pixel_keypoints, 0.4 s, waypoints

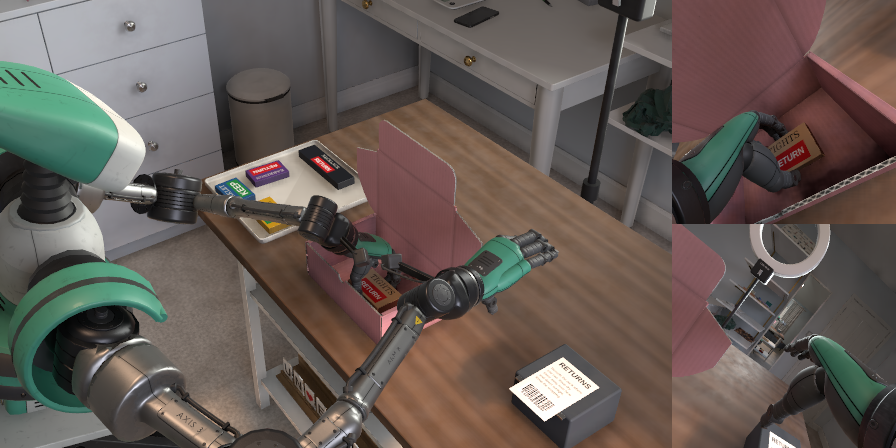R 270 79 1247, 52 34 78, 56 -83 -1, 96, tips 15 -12 123, 21 106 124, 4 106 125, -13 107 122, -28 104 102. L 72 119 1531, 4 80 59, -84 35 -42, 53, tips 16 -13 125, 24 -81 125, 6 -81 125, -10 -43 56, -22 -42 51. Base. Camera 1042, -3 -80 -60

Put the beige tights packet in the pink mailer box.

R645538500t500500500i500500500r500500500l500500500 L537517499523603500552583499t500501500m500500500r500501500l500500500 B500500500
